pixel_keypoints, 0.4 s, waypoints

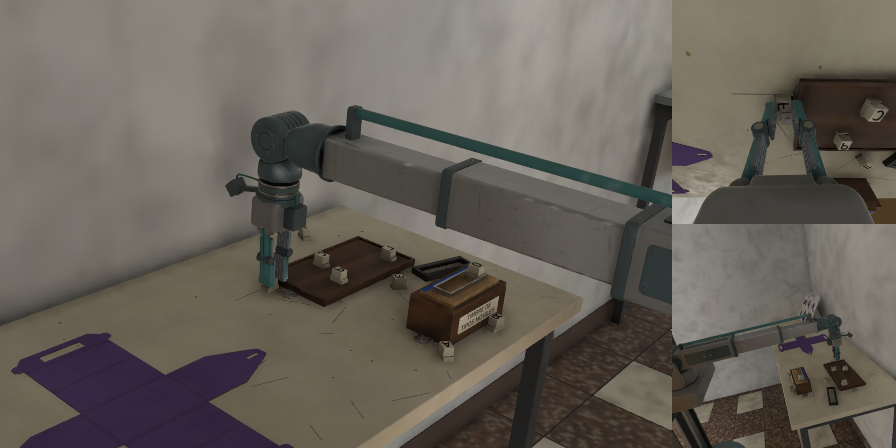R -99 78 1438, -8 92 39, 61 -26 75, 19. Base. Camera 659, 8 -92 -38

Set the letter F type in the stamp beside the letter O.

R444444493433554495447545491 B500500500
